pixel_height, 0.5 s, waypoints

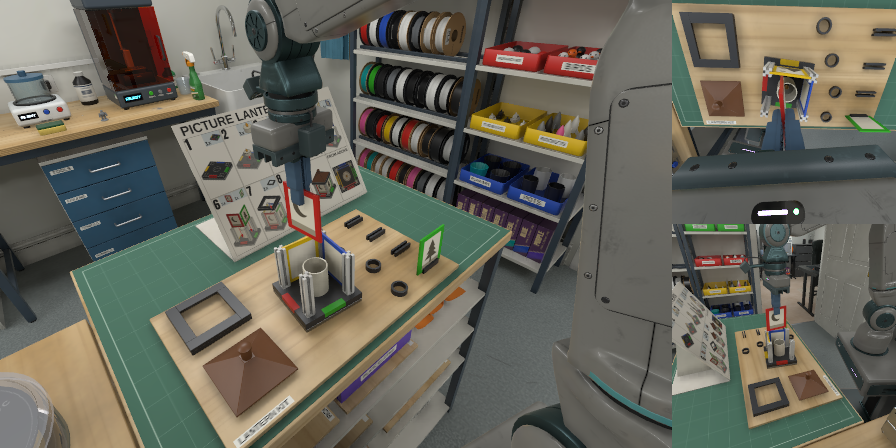R -60 265 462, 0 100 0, 66 -1 75, 3. Camera 492, -1 57 82, 100 2 0

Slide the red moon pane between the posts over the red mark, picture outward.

R286219200500526500497
